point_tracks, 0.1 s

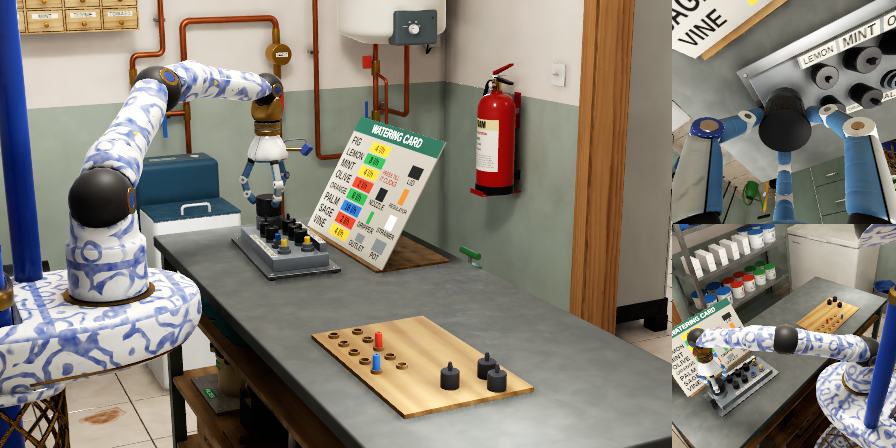R -155 -60 2259, 1 97 26, -57 21 -79, 54, tips 0 -33 146, 31 17 146, -30 18 147. Base. Camera 620, -2 -97 -25
0: (266.8, 145.7, 2.228)
1: (277.9, 193.9, 2.288)
2: (257.9, 200.0, 2.230)
3: (0.000, -0.033, 0.146)
4: (0.031, 0.017, 0.146)
5: (-0.030, 0.018, 0.147)
base: (0.000, 0.000, 0.000)

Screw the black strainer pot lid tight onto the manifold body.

0: (267.8, 146.8, 2.228)
1: (278.1, 195.7, 2.280)
2: (259.8, 200.2, 2.237)
3: (0.000, -0.025, 0.144)
4: (0.021, 0.010, 0.143)
5: (-0.020, 0.010, 0.143)
